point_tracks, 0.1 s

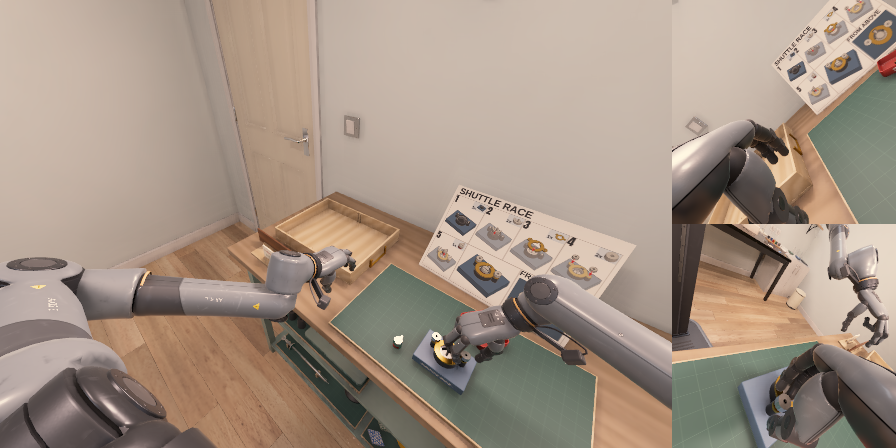R 293 293 565, 0 82 57, -99 -8 12, 30, tips 17 23 123, 26 70 125, 6 70 124, -13 40 66. L 8 143 691, 13 59 80, -64 67 -38, 69, tips 16 -4 124, 27 -89 125, 6 -89 125, -13 -40 67. Camera 1440, 0 -82 -57
0: (485.1, 322.4, 0.497)
1: (479.3, 356.5, 0.562)
2: (455.4, 353.4, 0.568)
3: (0.017, 0.023, 0.123)
4: (0.026, 0.070, 0.125)
5: (0.006, 0.070, 0.124)
6: (-0.013, 0.040, 0.066)
10: (331.5, 254.2, 0.595)
11: (327.2, 288.3, 0.674)
12: (348.0, 263.9, 0.708)
13: (0.016, -0.004, 0.124)
14: (0.027, -0.089, 0.125)
15: (0.006, -0.089, 0.125)
16: (-0.013, -0.040, 0.067)

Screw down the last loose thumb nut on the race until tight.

0: (484.4, 321.6, 0.498)
1: (477.1, 352.3, 0.569)
2: (456.2, 355.9, 0.563)
10: (331.5, 254.2, 0.596)
11: (327.1, 288.4, 0.675)
12: (348.0, 263.9, 0.709)
14: (0.028, -0.090, 0.125)
16: (-0.013, -0.041, 0.066)
